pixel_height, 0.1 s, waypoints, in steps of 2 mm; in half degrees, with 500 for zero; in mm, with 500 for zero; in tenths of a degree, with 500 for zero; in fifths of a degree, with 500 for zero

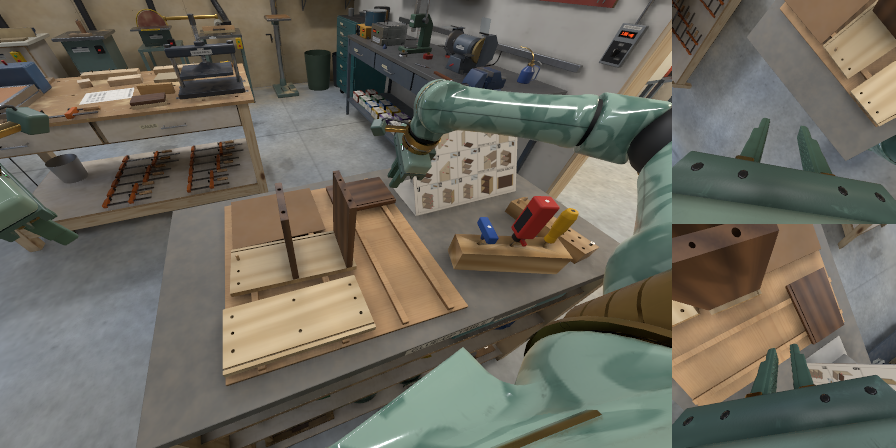R 140 360 515, -18 93 33, -4 -34 94, 18. L -410 267 263, -19 92 33, 77 35 -53, 40. Base. Head -30 45. Camera 1453, 0 71 71, 100 0 0

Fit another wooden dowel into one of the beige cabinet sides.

R393178546500500500500 L054224593499500501500 B482420500 E501500
